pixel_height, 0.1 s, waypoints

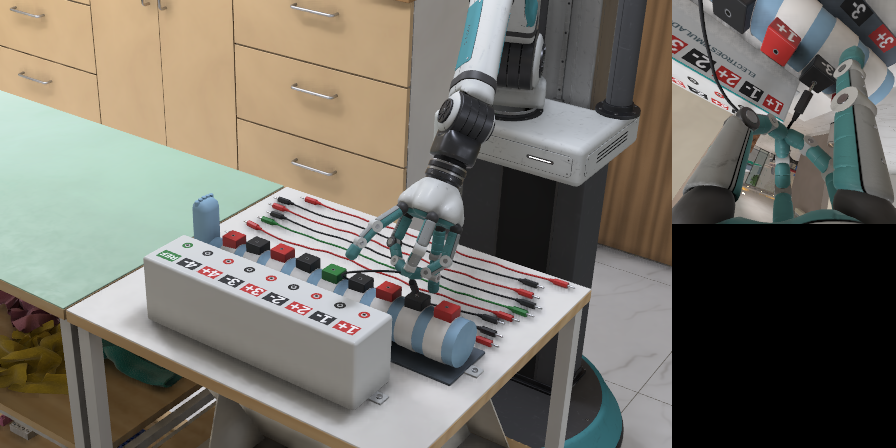R 116 851 1460, -36 80 -48, 60 -20 -78, 0, tips 0 -7 135, 94 -31 144, 5 5 136, -6 5 135, -89 -29 145. Base. Camera 1006, 1 46 89, 100 -1 0

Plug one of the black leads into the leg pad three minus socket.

R405276152501499501500t500509493i505498496m494494494r507494494l500500501 B500500500
